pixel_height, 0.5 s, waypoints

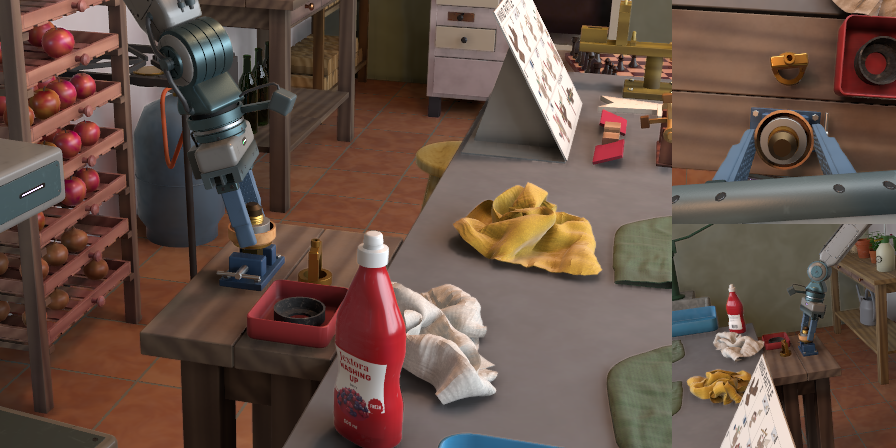R -96 501 1284, 28 96 -4, -12 -1 -99, 57. Camera 565, 1 36 93, 100 -2 0

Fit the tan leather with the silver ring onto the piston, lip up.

R250226063500500500513
